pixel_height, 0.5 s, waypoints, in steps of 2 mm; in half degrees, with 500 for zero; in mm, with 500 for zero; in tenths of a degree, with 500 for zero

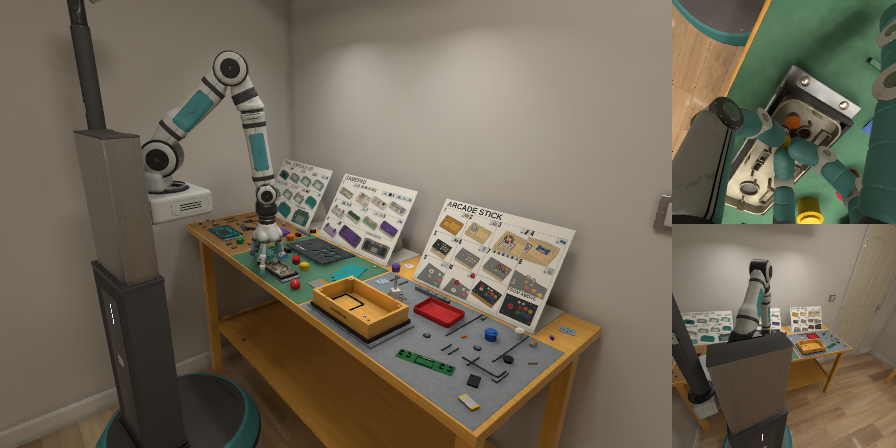R -239 587 1336, -1 100 -1, 96 2 28, 7, tips 0 -11 133, 102 -33 138, 7 9 133, -7 10 133, -102 -33 138. Base. Camera 1465, 0 31 95, 100 -1 0

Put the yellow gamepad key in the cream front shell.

R268261437500500500493t500503498i500500500m498498498r503498497l500500500 B500500500
